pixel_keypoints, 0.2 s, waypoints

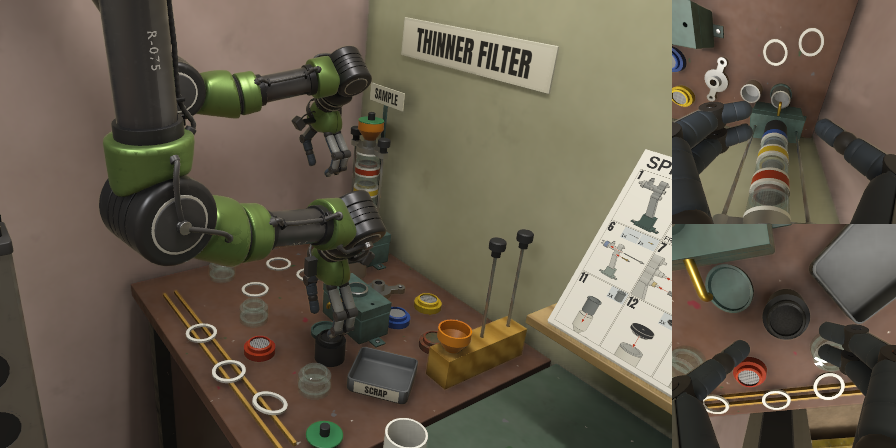R -18 171 1088, -6 91 42, 52 38 -77, 63, tips 0 -41 140, 12 40 142, -12 40 142. L -31 -122 1339, -5 91 42, -62 -36 70, 55, tips 0 37 135, 12 -36 136, -12 -36 136. Base. Camera 695, 5 -91 -42

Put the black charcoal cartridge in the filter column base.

R497559504484627508503667501t500500500i500500500m500500500 L488336500474408502497425498t500500500i500500500m500500500
